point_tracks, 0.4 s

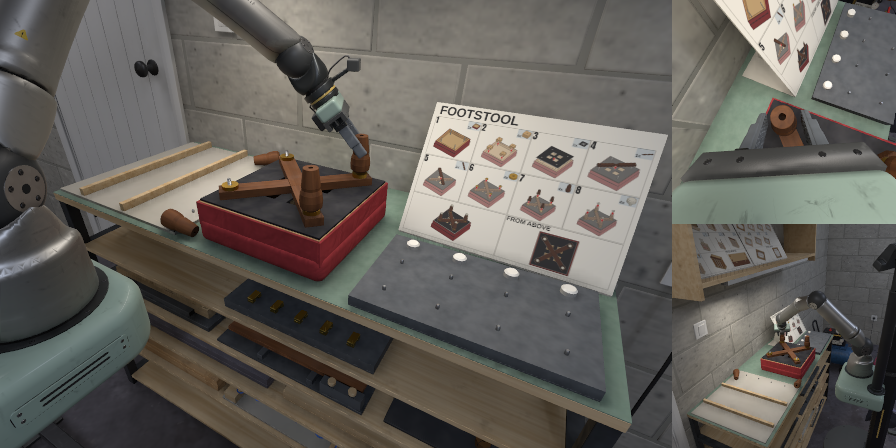R 52 -166 822, 59 72 36, -6 49 -87, 48. Base. Camera 457, 2 -86 -51
0: (325.7, 99.7, 0.779)
1: (359.2, 141.5, 0.852)
2: (359.0, 151.2, 0.793)
base: (0.000, 0.000, 0.000)

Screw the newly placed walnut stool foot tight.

0: (350.9, 90.5, 0.756)
1: (352.4, 141.7, 0.850)
2: (367.4, 150.9, 0.797)
